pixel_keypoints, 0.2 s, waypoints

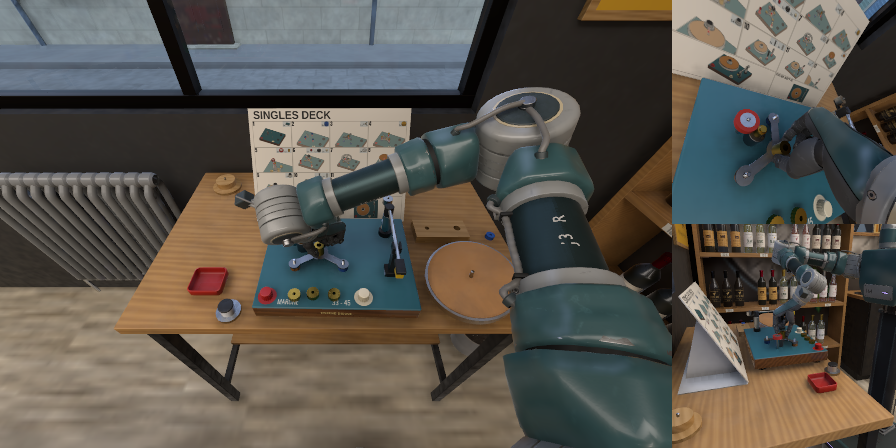R -38 54 594, 1 70 72, 50 -62 60, 6, tips 14 33 124, 15 63 126, 6 44 69, -10 40 61, -21 40 55. Base. Camera 1345, 0 -70 -71

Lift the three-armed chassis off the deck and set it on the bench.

R479475498480539502484531495t501515496i502485495m500500494r500501496l500501496 B500500500
